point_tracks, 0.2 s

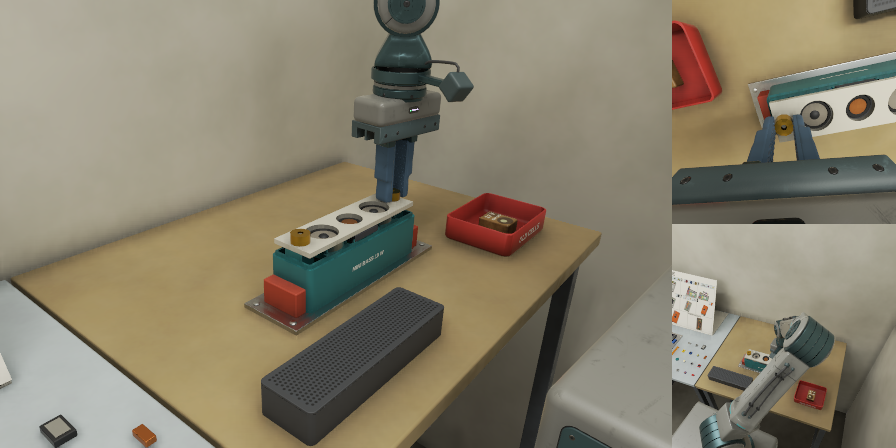R 72 -45 710, -3 91 41, -73 26 -63, 20. Camera 1138, 2 -91 -41
0: (398.2, 93.9, 0.660)
1: (401.3, 184.6, 0.722)
2: (380.8, 191.4, 0.697)

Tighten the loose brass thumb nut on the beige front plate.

0: (398.6, 94.4, 0.661)
1: (399.8, 185.9, 0.719)
2: (382.8, 191.0, 0.700)
